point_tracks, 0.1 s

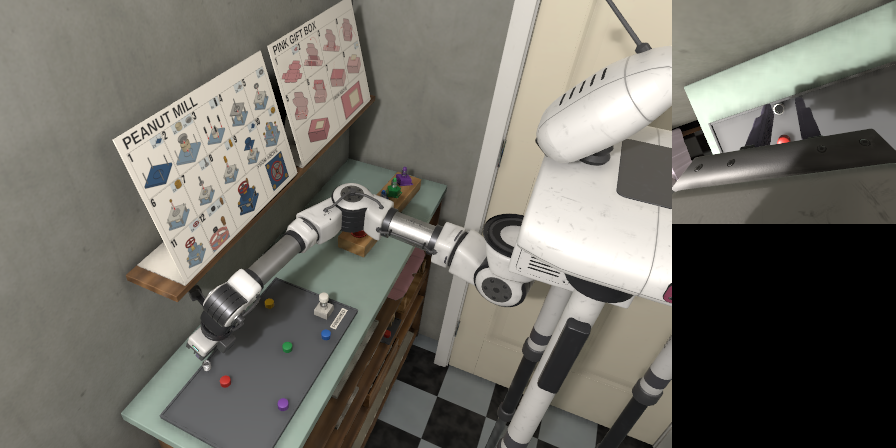R -288 279 1141, -34 56 76, 55 -53 64, 32. Base. Camera 1015, 1 -77 -64
0: (215.3, 326.0, 1.050)
1: (198.2, 355.5, 1.124)
2: (214.6, 339.6, 1.157)
base: (0.000, 0.000, 0.000)

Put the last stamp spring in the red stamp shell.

0: (211.1, 330.8, 1.046)
1: (193.8, 360.2, 1.120)
2: (210.4, 344.1, 1.153)
